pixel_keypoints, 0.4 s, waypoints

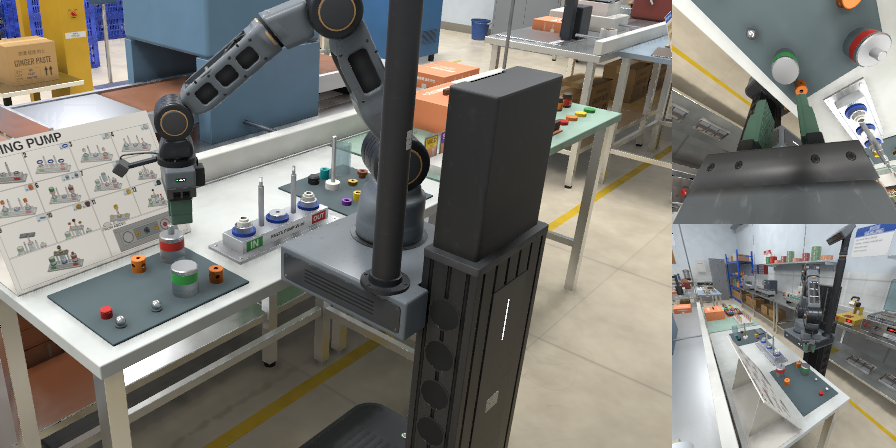R -295 -21 1325, -4 90 43, -32 -42 85, 31. Base. Camera 730, 4 -90 -43

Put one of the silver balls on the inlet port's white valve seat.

R315492489319588488319568490 B500500500
